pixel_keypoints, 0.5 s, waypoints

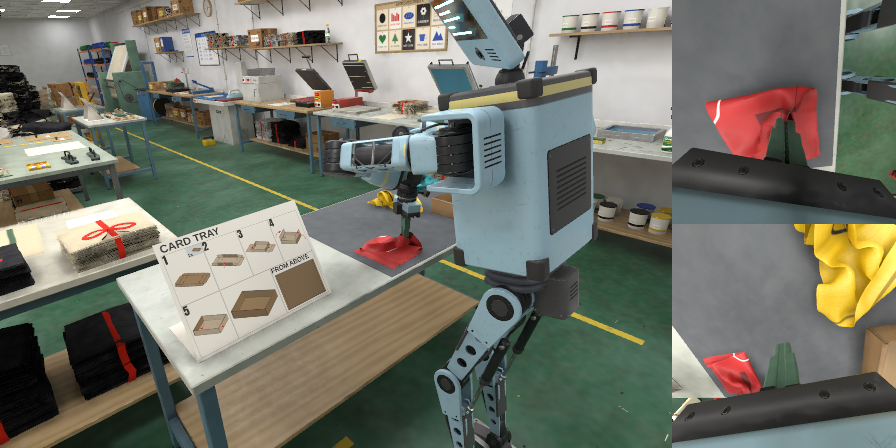R 251 -155 1660, -3 97 23, 76 -13 63, 0. L 242 31 1425, 0 93 36, 31 34 -89, 2. Base. Camera 1474, -5 -92 -40

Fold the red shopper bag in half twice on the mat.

R562398501558442501561442501 L566464500565514500566509507 B500500500
